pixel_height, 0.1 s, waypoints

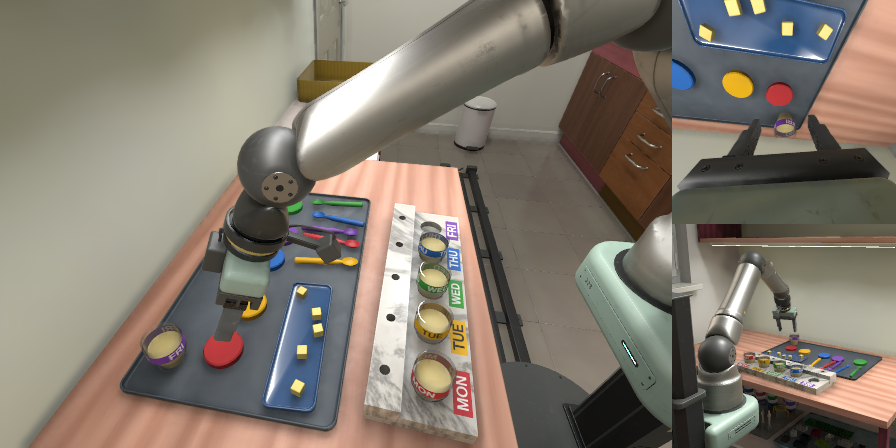R -141 370 277, -39 92 -5, 13 0 -99, 67. Base. Camera 491, 0 63 77, 100 -1 0

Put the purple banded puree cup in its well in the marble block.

R170317105500500502500 B500500500
